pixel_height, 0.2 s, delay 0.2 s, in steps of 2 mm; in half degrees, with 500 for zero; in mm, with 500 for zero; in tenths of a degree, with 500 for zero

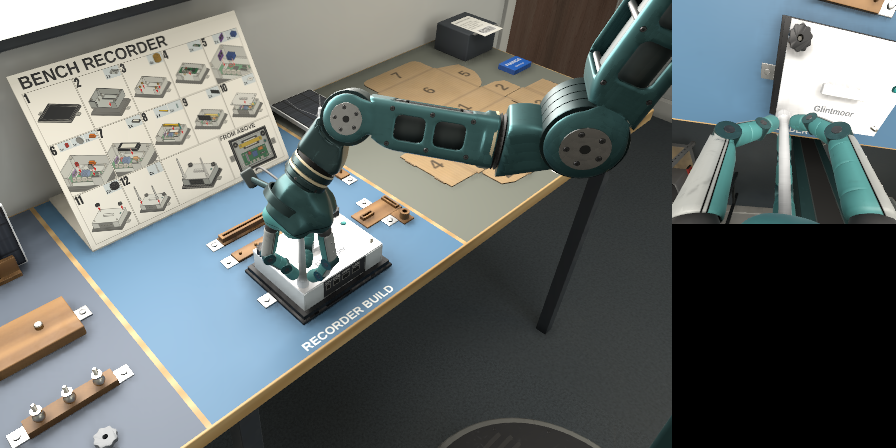R -42 598 602, 1 100 0, 92 -1 38, 16, tips 0 -16 152, 14 8 152, -14 8 152. Base. Camera 1486, 0 65 76, 100 -1 0

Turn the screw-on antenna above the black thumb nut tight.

R302266444499396500501t500500500i500500500m499500500 B500500500
